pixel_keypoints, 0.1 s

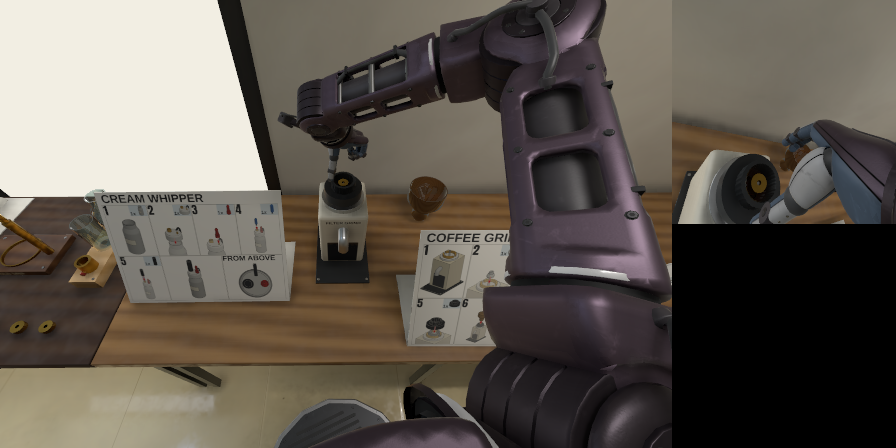R 16 -131 605, 0 63 78, 55 -65 52, 81, tips 12 -9 104, 20 85 105, 5 87 105, -9 34 56, -18 33 51. Base. Head -22 51. Camera 703, 0 -63 -78

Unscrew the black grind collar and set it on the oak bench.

R508343517494434518517399511t500505501i500498500m500498500r500500500l500500500 B500500500
